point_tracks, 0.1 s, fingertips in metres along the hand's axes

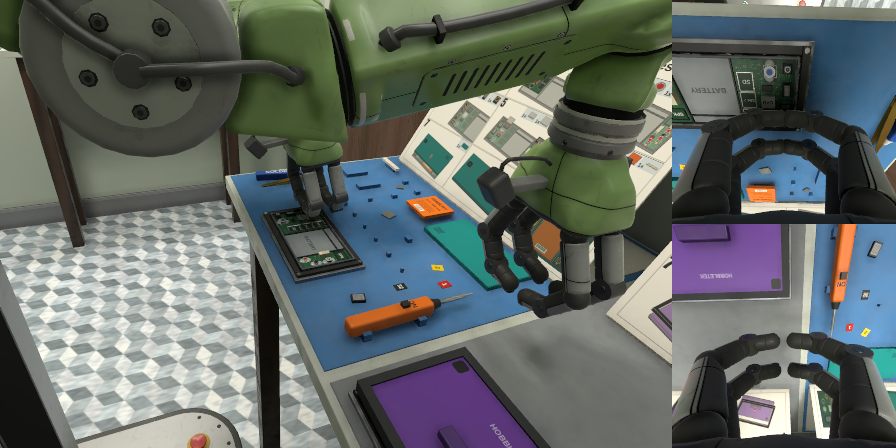R 183 66 418, -6 85 53, -38 -51 77, 6, tips 18 -11 131, 18 11 131, -18 11 130, -18 -11 131. L -26 -22 673, 6 82 57, -39 -50 77, 0, tips 19 5 128, 18 -5 128, -18 -5 129, -18 5 129. Base. Camera 350, 6 -85 -53
0: (573.1, 177.9, 0.355)
1: (539.3, 301.7, 0.408)
2: (519.6, 284.5, 0.428)
3 thumb: (0.018, -0.011, 0.131)
4 index: (0.018, 0.011, 0.131)
5 middle: (-0.018, 0.011, 0.130)
6 ring: (-0.018, -0.011, 0.131)
10: (309.9, 134.6, 0.605)
11: (315.2, 205.6, 0.681)
12: (319.9, 211.9, 0.665)
13 thumb: (0.019, 0.005, 0.128)
14 index: (0.018, -0.005, 0.128)
15 middle: (-0.018, -0.005, 0.129)
16 ring: (-0.018, 0.005, 0.129)
base: (0.000, 0.000, 0.000)

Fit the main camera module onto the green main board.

0: (573.6, 177.9, 0.356)
1: (539.8, 301.7, 0.409)
2: (520.1, 284.5, 0.429)
5 middle: (-0.018, 0.011, 0.131)
6 ring: (-0.018, -0.011, 0.130)
10: (308.6, 137.5, 0.607)
11: (314.2, 207.8, 0.683)
12: (318.8, 214.2, 0.668)
13 thumb: (0.019, -0.006, 0.121)
14 index: (0.018, 0.014, 0.116)
15 middle: (-0.018, 0.013, 0.116)
16 ring: (-0.018, -0.014, 0.115)
